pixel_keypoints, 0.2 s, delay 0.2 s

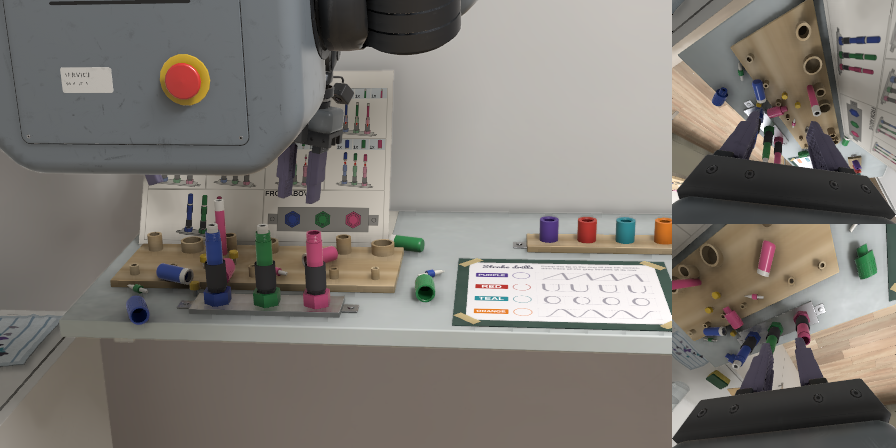R -52 -47 1506, -10 95 28, 92 20 -35, 32. L -249 -84 1644, 32 94 11, 68 -31 66, 67. Base. Camera 621, -4 -94 -33

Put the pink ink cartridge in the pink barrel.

R553299520498398530550439493 L368324508391430514362441531 B500500500
